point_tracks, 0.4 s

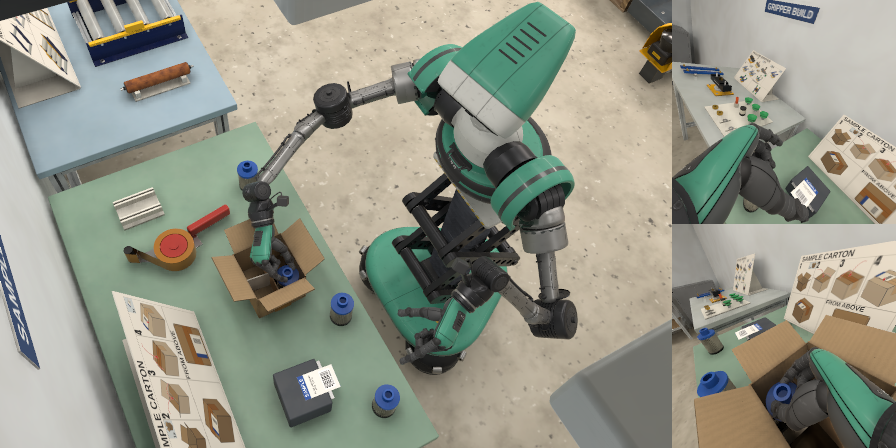R -125 125 1634, 59 66 46, -47 75 -47, 13, tips 15 28 124, 15 66 125, 6 45 63, -10 43 56, -22 42 51. L 145 238 1338, -85 26 46, 1 -86 52, 63, tips 15 7 124, 15 -99 125, 6 -43 74, -10 -40 66, -21 -39 60. Base. Camera 1577, 5 -51 -86
0: (256.4, 241.2, 1.579)
1: (289.7, 266.4, 1.642)
2: (283.3, 276.3, 1.627)
3: (0.015, 0.028, 0.124)
4: (0.015, 0.066, 0.125)
5: (0.006, 0.045, 0.063)
6: (-0.010, 0.043, 0.056)
7: (-0.022, 0.042, 0.051)
10: (456.8, 324.8, 1.283)
11: (402.7, 317.2, 1.359)
12: (404.4, 354.5, 1.316)
13: (0.015, 0.007, 0.124)
14: (0.015, -0.099, 0.125)
15: (0.006, -0.043, 0.074)
16: (-0.010, -0.040, 0.066)
17: (-0.021, -0.039, 0.060)
base: (0.000, 0.000, 0.000)

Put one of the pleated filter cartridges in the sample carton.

0: (254.7, 230.8, 1.535)
1: (289.4, 256.3, 1.600)
2: (281.9, 267.9, 1.582)
3: (0.015, 0.025, 0.124)
4: (0.015, 0.070, 0.125)
6: (-0.010, 0.044, 0.056)
10: (429.0, 321.6, 1.347)
11: (386.2, 310.8, 1.437)
12: (379.2, 332.6, 1.408)
13: (0.015, -0.012, 0.125)
14: (0.015, -0.079, 0.125)
15: (0.007, -0.044, 0.074)
16: (-0.011, -0.040, 0.067)
